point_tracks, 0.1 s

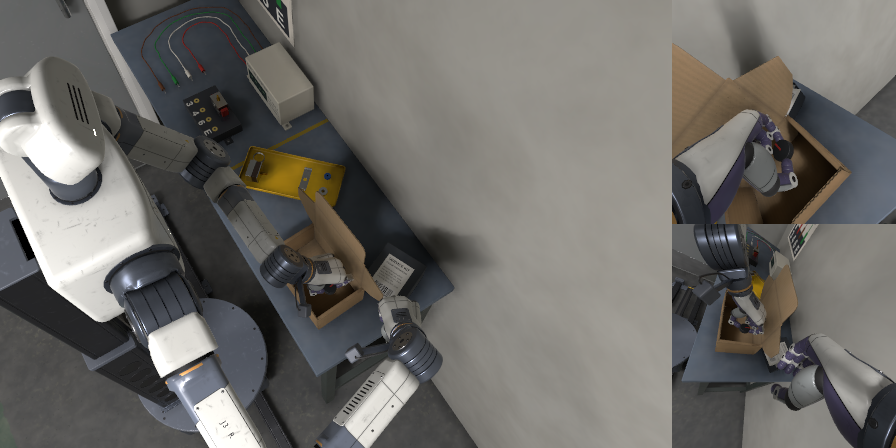R 106 213 1181, -1 43 90, -9 -90 42, 24, tips 15 27 124, 21 66 125, 5 66 125, -12 67 122, -27 69 109. L -15 158 1391, -2 43 90, -95 28 -15, 16, tips 17 -25 107, 17 -67 107, 6 -45 62, -10 -42 56, -22 -41 51. Base. Camera 2230, 2 -43 -90
0: (392.4, 308.6, 1.072)
1: (387.7, 335.9, 1.171)
2: (384.9, 315.1, 1.190)
3: (0.015, 0.027, 0.124)
4: (0.021, 0.066, 0.125)
5: (0.005, 0.066, 0.125)
6: (-0.012, 0.067, 0.122)
7: (-0.027, 0.069, 0.109)
10: (329.2, 269.8, 1.283)
11: (322.0, 289.6, 1.389)
12: (335.8, 285.2, 1.394)
13: (0.017, -0.025, 0.107)
14: (0.017, -0.067, 0.107)
15: (0.006, -0.045, 0.062)
16: (-0.010, -0.042, 0.056)
17: (-0.022, -0.041, 0.051)
base: (0.000, 0.000, 0.000)

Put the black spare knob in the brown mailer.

0: (392.7, 308.9, 1.073)
1: (387.9, 336.2, 1.172)
2: (385.1, 315.4, 1.190)
10: (329.3, 270.3, 1.286)
11: (325.0, 289.1, 1.393)
12: (332.9, 286.6, 1.396)
13: (0.017, -0.032, 0.104)
14: (0.018, -0.059, 0.105)
16: (-0.010, -0.042, 0.057)
17: (-0.021, -0.041, 0.052)
